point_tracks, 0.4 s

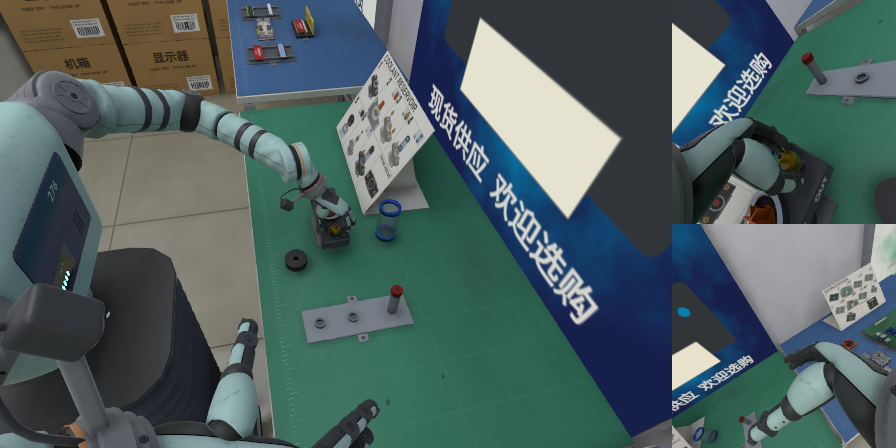R -21 103 274, 26 -29 92, 82 58 -5, 81, tips 13 -10 103, 18 89 104, 3 90 105. L -3 12 959, -4 67 74, -99 -14 7, 30, tips 13 -18 105, 20 -61 105, 5 -61 105. Base. Camera 801, 3 -67 -74
0: (208.1, 559.0, 0.163)
1: (245.3, 329.8, 0.276)
2: (364.5, 417.3, 0.272)
3: (0.013, -0.010, 0.103)
4: (0.018, 0.089, 0.104)
5: (0.003, 0.090, 0.105)
10: (335.7, 191.2, 0.871)
11: (323.2, 226.4, 0.961)
12: (344.0, 229.3, 0.957)
13: (0.013, -0.018, 0.105)
14: (0.020, -0.061, 0.105)
15: (0.005, -0.061, 0.105)
base: (0.000, 0.000, 0.000)

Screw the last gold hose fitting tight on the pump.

0: (208.6, 560.3, 0.163)
1: (245.7, 330.5, 0.276)
2: (364.8, 418.1, 0.271)
10: (336.0, 191.2, 0.868)
11: (326.7, 232.4, 0.947)
12: (342.2, 222.9, 0.969)
13: (0.013, -0.020, 0.105)
14: (0.020, -0.060, 0.105)
15: (0.005, -0.059, 0.105)
